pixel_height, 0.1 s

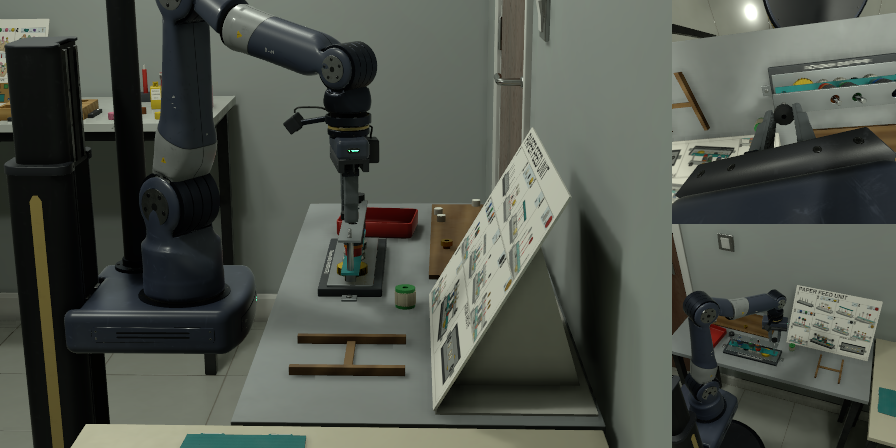R 13 440 1670, 0 100 0, -12 0 99, 27. Base. Camera 570, -1 27 96, 100 2 0

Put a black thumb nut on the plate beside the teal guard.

R349215123500500500474 B500500500
